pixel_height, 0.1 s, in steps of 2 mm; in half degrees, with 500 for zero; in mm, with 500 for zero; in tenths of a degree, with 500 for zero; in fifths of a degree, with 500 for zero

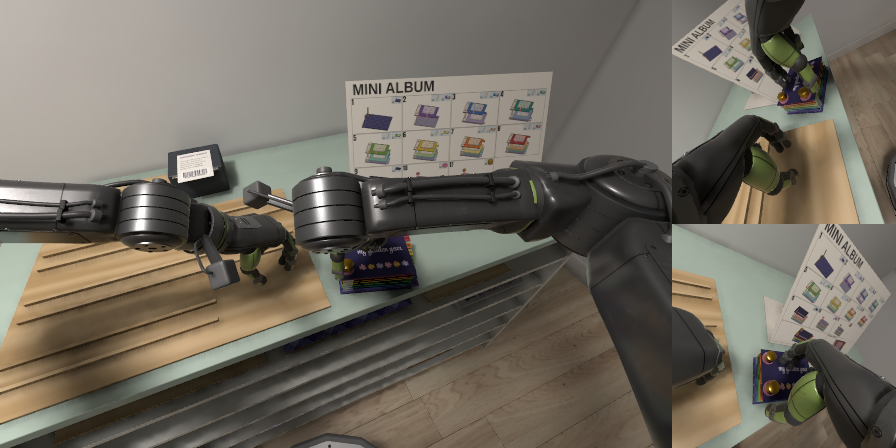R 23 386 304, 0 100 1, 41 -1 91, 64, tips 15 7 125, 24 87 126, 6 86 125, -10 40 66, -21 39 59. L -108 420 296, 3 100 2, -72 3 -69, 33, tips 15 -23 124, 24 -71 125, 6 -71 125, -10 -40 66, -21 -39 60. Base. Head 6 46. Camera 1273, 0 72 70, 100 0 0

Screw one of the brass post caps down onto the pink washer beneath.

R354251446501486501502t500499500i500501500m500501500r500500500l500500500 L273269426500500500501t500500500i500500500m500500500r500500500l500500500 B500500500
